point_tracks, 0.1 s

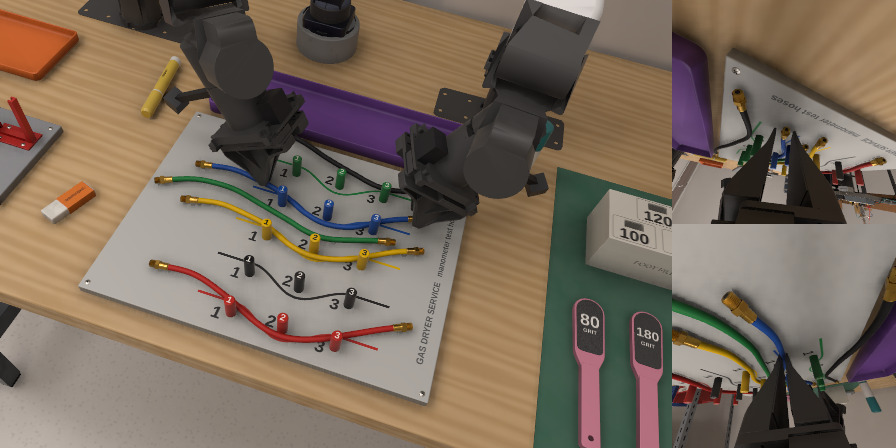R -95 -61 705, 39 71 59, 43 -71 56, 5. L 107 -12 695, -61 43 66, 0 84 -55, 21. Camera 1372, 10 -58 -81
0: (211.1, 96.5, 0.634)
1: (255.5, 182.0, 0.698)
2: (265.4, 169.2, 0.712)
10: (496.5, 165.8, 0.615)
11: (421.4, 227.4, 0.684)
12: (418.5, 200.6, 0.706)

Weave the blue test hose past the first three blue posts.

0: (211.3, 96.5, 0.634)
1: (252.2, 186.5, 0.693)
2: (268.8, 165.0, 0.716)
10: (496.4, 164.3, 0.617)
11: (421.4, 227.5, 0.684)
12: (418.2, 197.3, 0.709)
